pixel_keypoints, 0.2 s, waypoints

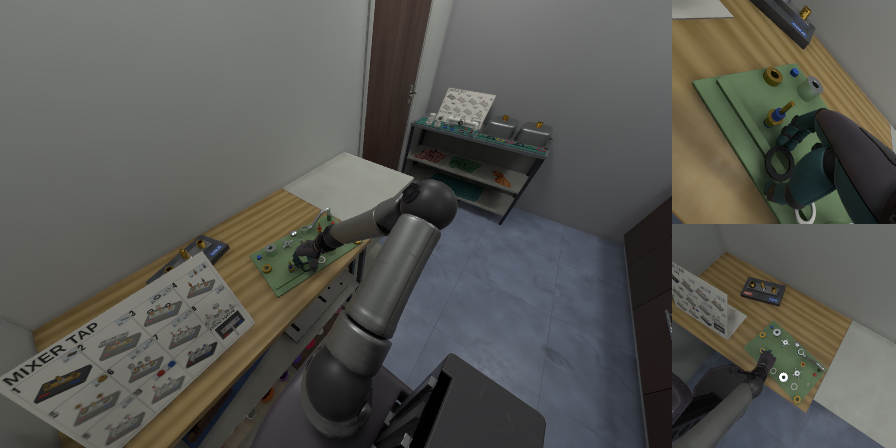R -113 164 897, -1 72 69, -91 -29 29, 48, tips 15 15 125, 24 77 125, 6 78 126, -10 41 66, -21 39 59. Base. Camera 756, 0 -73 -68

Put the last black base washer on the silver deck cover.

R467531501475565504464558497t500503500i500492500m500491500r500500500l500500500 B500500500
